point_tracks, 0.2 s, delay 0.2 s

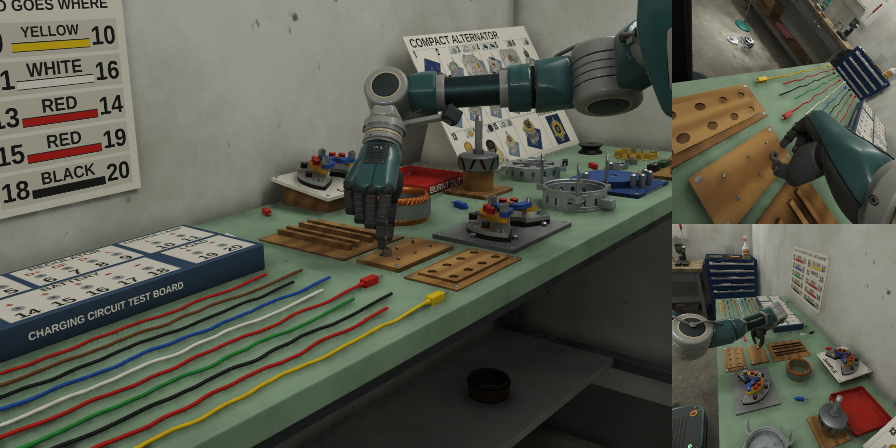R 73 18 1194, 4 97 26, -29 26 -92, 12, tips 15 28 124, 15 66 125, 7 43 74, -10 40 66, -22 39 60. Base. Camera 368, -4 -96 -27
0: (382.2, 155.7, 1.163)
1: (386.6, 232.5, 1.209)
2: (381.6, 238.2, 1.180)
3: (0.015, 0.028, 0.124)
4: (0.015, 0.066, 0.125)
5: (0.007, 0.043, 0.074)
6: (-0.010, 0.040, 0.066)
7: (-0.022, 0.039, 0.060)
base: (0.000, 0.000, 0.000)

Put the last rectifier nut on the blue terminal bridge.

0: (382.9, 165.9, 1.166)
1: (386.0, 242.2, 1.211)
2: (383.7, 247.7, 1.185)
3: (0.015, 0.031, 0.124)
4: (0.015, 0.062, 0.125)
7: (-0.021, 0.039, 0.060)
